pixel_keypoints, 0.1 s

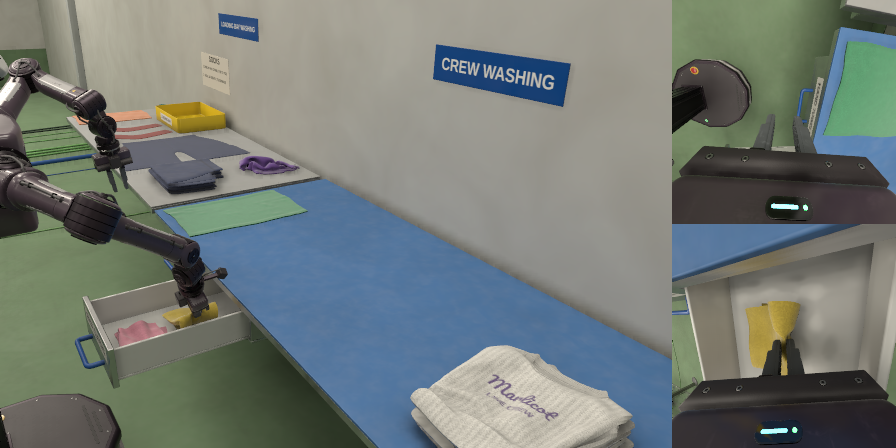R -401 250 1638, -10 63 77, 53 69 -49, 7. L -710 -123 1883, 9 88 46, 83 -32 45, 25. Base. Camera 1629, 2 -92 -39

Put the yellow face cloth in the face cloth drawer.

R356596500359627498362634500 L275392500292440500278446500 B500500500
